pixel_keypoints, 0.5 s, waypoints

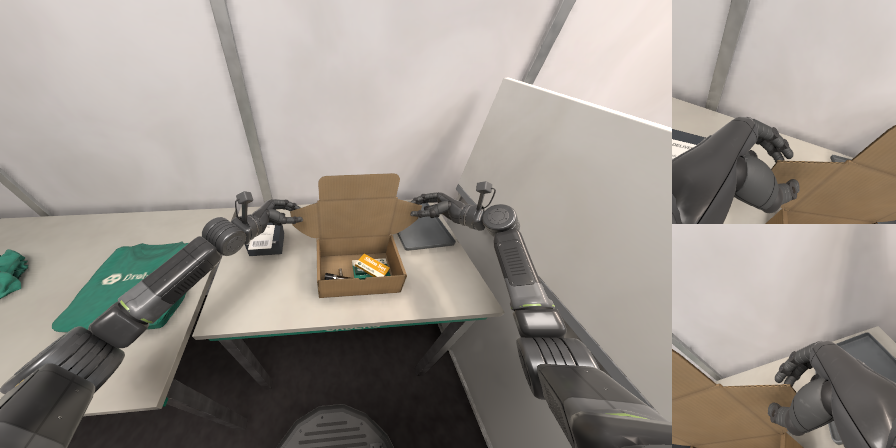R 245 -46 698, -89 20 41, 19 -66 72, 26, tips 15 26 124, 24 67 125, 6 68 125, -10 41 66, -21 39 59. L -118 -29 677, 85 11 51, 33 64 -69, 26, tips 15 -26 124, 24 -67 125, 6 -67 125, -10 -40 66, -22 -39 59. Base. Camera 643, 0 -73 -68

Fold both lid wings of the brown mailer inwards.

R620462498578485493577469503t500499499i500500501m500500500r500500500l500500500 L421476499463493495459476504t501500500i500500500m500500500r500500500l500500500 B500500500
